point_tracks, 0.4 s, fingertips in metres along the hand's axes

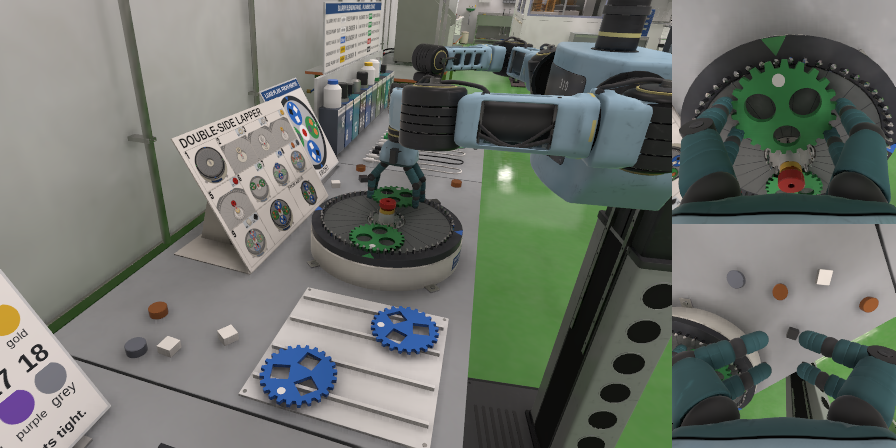R 224 -210 1157, -3 89 46, 83 -24 50, 26, tips 19 -21 109, 19 21 109, -19 21 109, -19 -21 109. L 140 -70 1018, -3 88 47, 90 23 -37, 105, tips 18 61 132, 19 -61 132, -19 -55 133, -19 55 133. Base. Camera 503, 3 -88 -47
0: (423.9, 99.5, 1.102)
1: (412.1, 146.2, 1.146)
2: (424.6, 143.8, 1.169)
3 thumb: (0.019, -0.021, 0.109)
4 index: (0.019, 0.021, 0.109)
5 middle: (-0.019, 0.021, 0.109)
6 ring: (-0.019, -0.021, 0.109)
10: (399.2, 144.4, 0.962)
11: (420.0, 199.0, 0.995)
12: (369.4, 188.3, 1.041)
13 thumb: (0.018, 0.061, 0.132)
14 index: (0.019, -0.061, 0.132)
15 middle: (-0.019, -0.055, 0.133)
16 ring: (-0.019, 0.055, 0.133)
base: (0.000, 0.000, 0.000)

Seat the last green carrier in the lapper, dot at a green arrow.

0: (423.9, 99.5, 1.102)
1: (412.0, 146.2, 1.146)
2: (424.6, 143.8, 1.169)
5 middle: (-0.019, 0.020, 0.109)
10: (398.7, 149.1, 0.967)
11: (416.3, 202.7, 1.003)
12: (371.9, 193.1, 1.043)
13 thumb: (0.018, 0.046, 0.135)
14 index: (0.020, -0.035, 0.136)
15 middle: (-0.018, -0.040, 0.135)
16 ring: (-0.018, 0.038, 0.135)
